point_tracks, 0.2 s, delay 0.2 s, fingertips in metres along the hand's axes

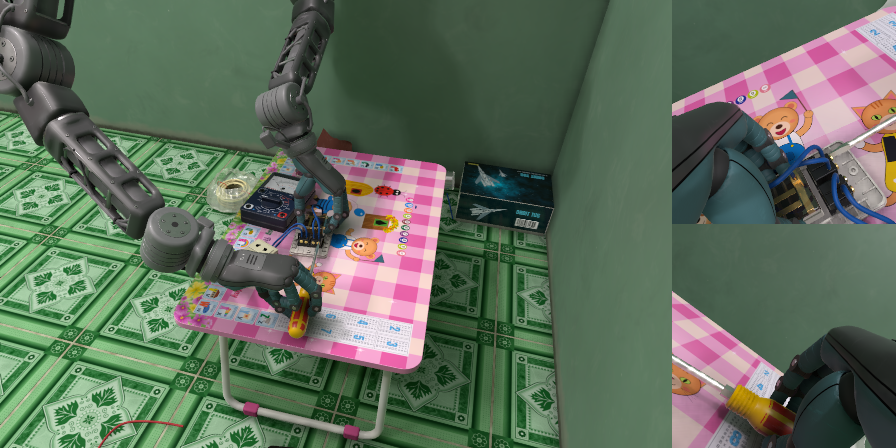R -55 130 810, 44 75 49, 89 -29 -37, 22, tips 15 28 124, 24 65 125, 6 65 125, -10 43 56. L -39 -2 990, -22 87 44, -96 -26 4, 35, tips 15 -22 124, 21 -71 125, 4 -71 125, -12 -70 121. Base. Camera 924, 3 -79 -61
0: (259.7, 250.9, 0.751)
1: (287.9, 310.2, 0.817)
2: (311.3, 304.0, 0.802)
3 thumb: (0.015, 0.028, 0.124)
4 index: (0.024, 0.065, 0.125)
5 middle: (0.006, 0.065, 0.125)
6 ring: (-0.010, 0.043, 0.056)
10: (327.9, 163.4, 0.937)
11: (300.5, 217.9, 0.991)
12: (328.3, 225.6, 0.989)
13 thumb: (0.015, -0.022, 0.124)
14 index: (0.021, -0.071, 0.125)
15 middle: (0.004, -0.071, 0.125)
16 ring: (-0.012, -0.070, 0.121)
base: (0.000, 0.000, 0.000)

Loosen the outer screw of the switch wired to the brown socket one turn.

0: (237.7, 256.0, 0.769)
1: (290.0, 308.2, 0.815)
2: (301.8, 300.5, 0.802)
3 thumb: (0.017, 0.046, 0.118)
4 index: (0.023, 0.056, 0.123)
5 middle: (0.006, 0.058, 0.123)
10: (327.8, 164.8, 0.941)
11: (303.9, 219.8, 0.995)
12: (323.9, 225.4, 0.994)
13 thumb: (0.017, -0.059, 0.110)
14 index: (0.020, -0.052, 0.119)
15 middle: (0.004, -0.064, 0.123)
16 ring: (-0.013, -0.065, 0.120)
